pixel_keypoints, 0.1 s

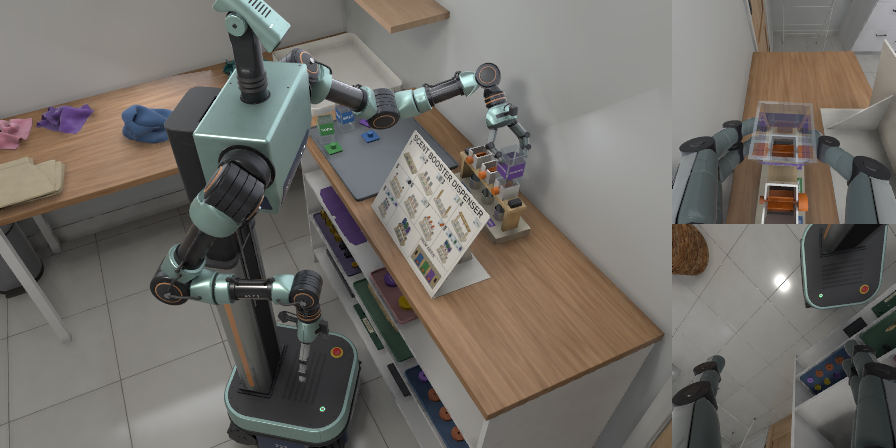R -60 335 1475, 4 78 62, 31 -60 74, 126, tips 0 -75 146, 12 74 147, -12 74 147. L 501 -195 1637, 29 96 3, -94 29 -18, 50, tips 0 34 145, 12 -34 147, -12 -33 147. Base. Camera 1315, -6 -71 -71

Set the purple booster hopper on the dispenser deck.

R473646500466726500485661500i500500500m500500500 L660338502664403503681395501t500475493i500520496m500520496 B500500500
